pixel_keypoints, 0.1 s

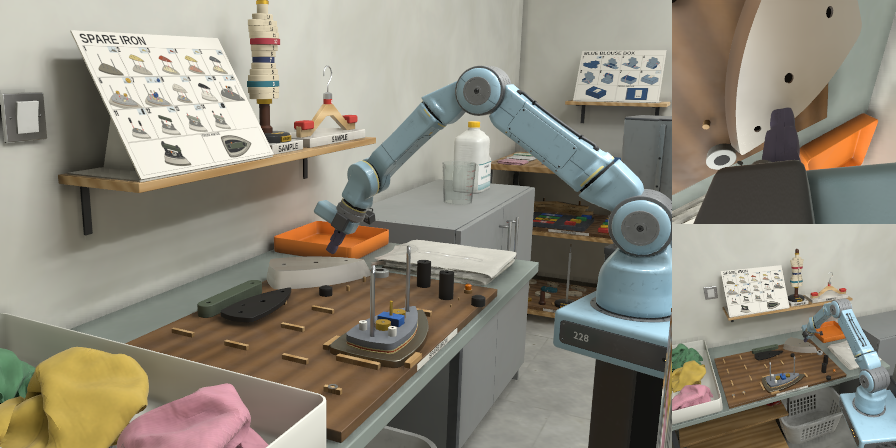R -9 55 1679, -44 84 32, -79 -53 30, 0. Base. Camera 513, 0 -98 -22

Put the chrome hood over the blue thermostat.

R534470494522543494515537494 B500500500
